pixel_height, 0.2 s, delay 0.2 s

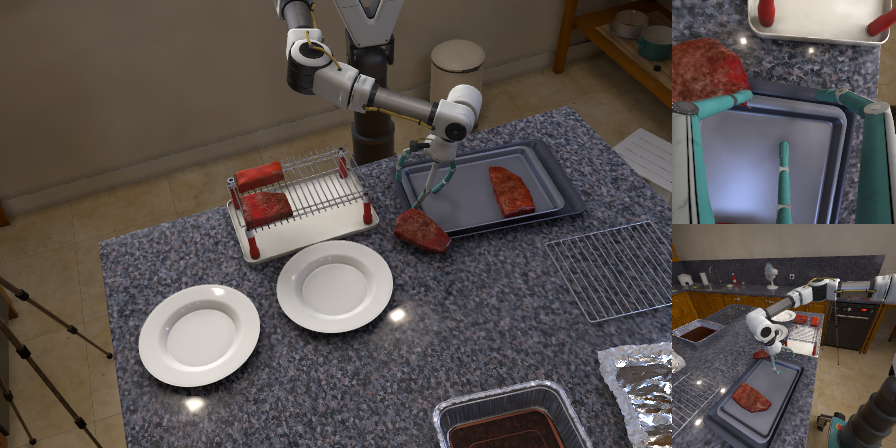R 120 1223 1247, -34 94 4, 16 2 99, 99, tips 0 -57 199, 49 28 200, -47 27 198. Base. Camera 1258, -5 73 68, 100 7 0

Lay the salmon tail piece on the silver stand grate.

R409198011502510502537t500481499i503502500m470509500 B500500500
